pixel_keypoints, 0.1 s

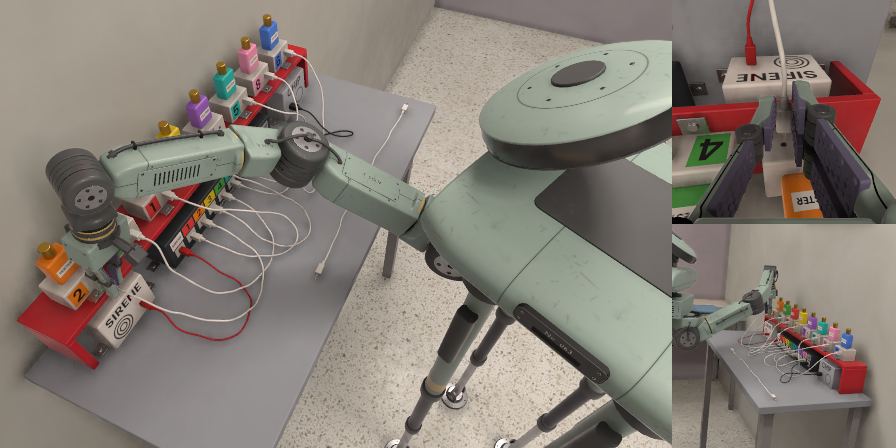R -393 99 835, -19 64 75, -40 65 -65, 13. Base. Camera 894, 0 -60 -80

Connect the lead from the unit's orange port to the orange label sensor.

R263520500279577495271589505 B500500500
